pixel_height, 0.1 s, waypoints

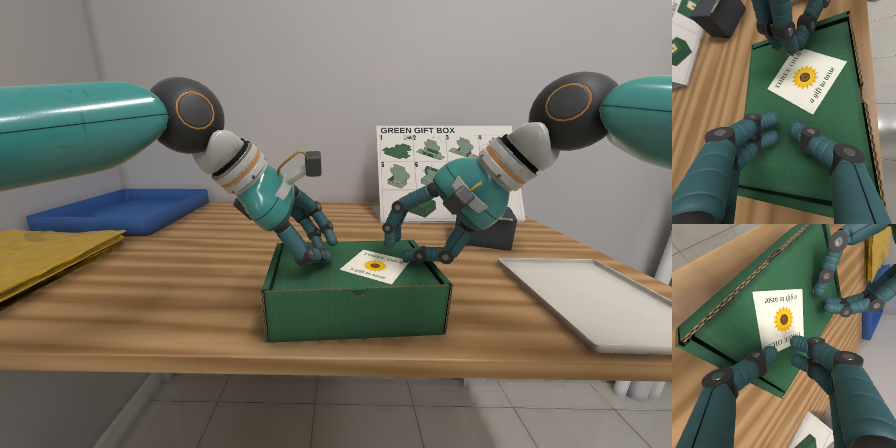R 96 158 393, -58 73 35, -62 -68 39, 13, tips 0 -16 145, 12 15 147, -12 15 147. L -19 166 398, 56 75 34, 4 39 -92, 10, tips 0 14 145, 12 -14 146, -12 -14 146. Base. Head 0 18. Camera 260, 0 31 95, 100 0 0

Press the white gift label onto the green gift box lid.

R401244102500500500501t500499500i500500500m500500500 L322250089500499501507t500506503i500500500m500499501 B501500500 E500502
